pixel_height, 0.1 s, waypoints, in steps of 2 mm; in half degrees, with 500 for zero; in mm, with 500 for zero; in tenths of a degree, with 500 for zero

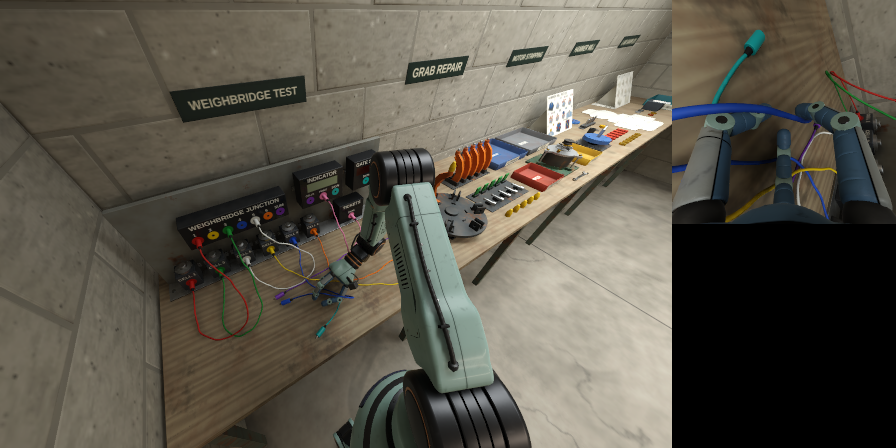R -54 685 369, -68 52 -51, -73 -43 53, 30, tips 0 -23 147, 20 12 147, -20 11 147. Base. Camera 1567, 0 69 72, 100 0 0

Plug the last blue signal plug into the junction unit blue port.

R318294445501504499499t500500500i500500500m500500500 B500500500
